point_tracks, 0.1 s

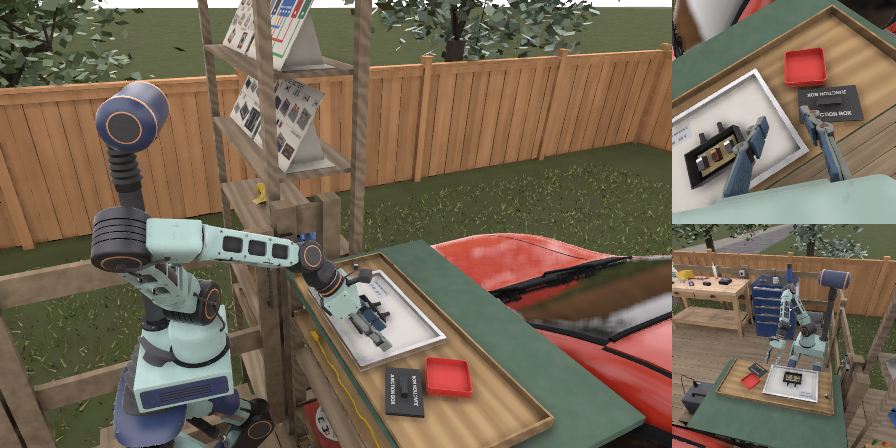R 105 258 1059, 62 67 40, 9 45 -89, 58. Camera 1678, 1 -89 -46
0: (348.5, 301.6, 1.011)
1: (376.5, 321.3, 1.094)
2: (382.3, 343.2, 1.025)

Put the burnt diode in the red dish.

0: (338.2, 291.5, 1.044)
1: (363.7, 309.1, 1.135)
2: (372.0, 329.2, 1.067)
